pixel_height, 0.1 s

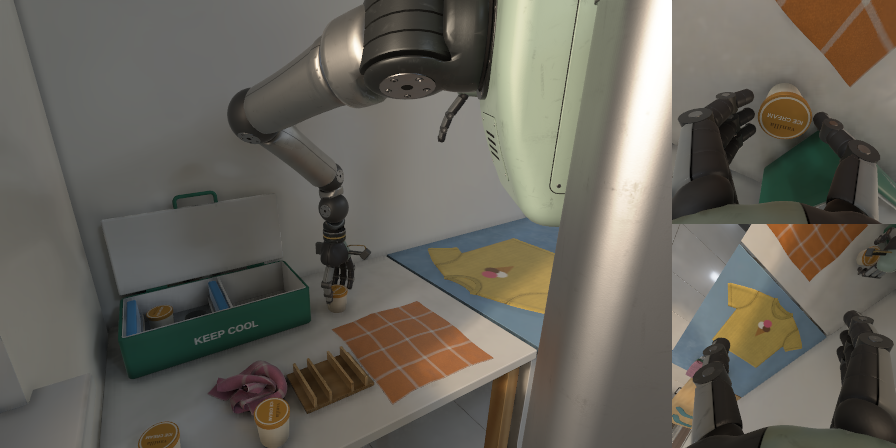R 324 113 918, 0 100 0, -98 0 22, 126, tips 0 -75 145, 23 74 147, 0 74 147, -23 74 147. L -18 515 906, -1 100 -1, -40 -1 -92, 69, tips 0 45 145, 23 -42 146, 0 -42 147, -23 -42 146. Base. Camera 573, -1 34 94, 100 3 0

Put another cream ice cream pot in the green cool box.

R473133460500500500500 L335290055500500500479t500489500i500512500m500512500r500512500 B500500500
